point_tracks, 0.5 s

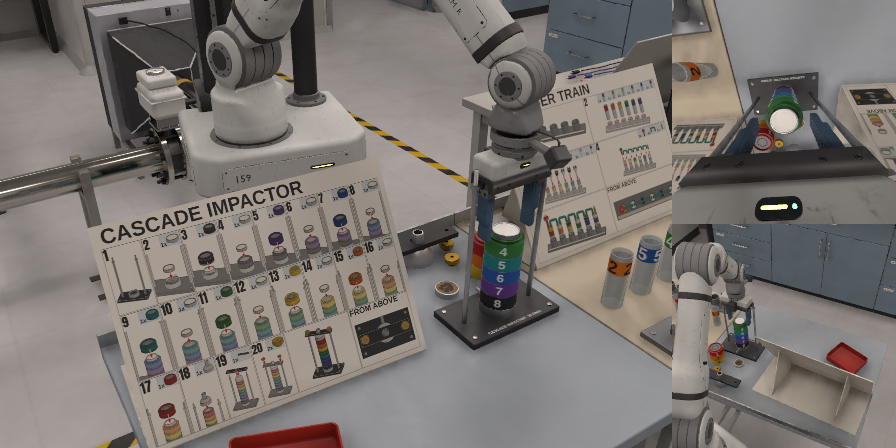R 255 0 1000, 4 86 50, -87 28 -41, 73. Base. Camera 683, -3 -86 -51
0: (513.1, 149.5, 0.940)
1: (528.5, 214.7, 1.019)
2: (481.2, 231.8, 0.981)
base: (0.000, 0.000, 0.000)

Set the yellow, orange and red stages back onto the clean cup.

0: (488.3, 123.3, 0.977)
1: (505.1, 188.2, 1.056)
2: (458.7, 203.8, 1.018)
